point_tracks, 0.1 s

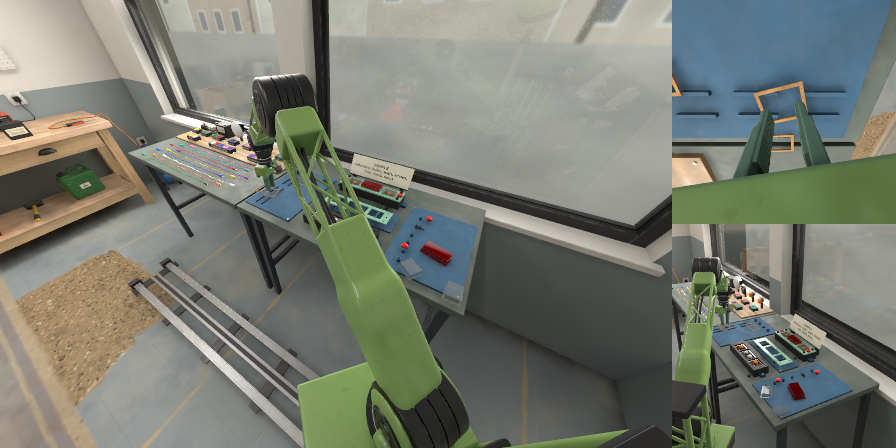R -319 -174 1100, 0 75 66, -30 63 -71, 28. Base. Head -16 42. Camera 1474, 0 -74 -67
0: (265.0, 165.1, 1.020)
1: (272.6, 185.1, 1.117)
2: (267.6, 190.2, 1.083)
base: (0.000, 0.000, 0.000)
head: (-0.279, 0.735)

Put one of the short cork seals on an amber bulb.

0: (264.7, 165.1, 1.022)
1: (272.4, 184.9, 1.120)
2: (267.3, 190.1, 1.086)
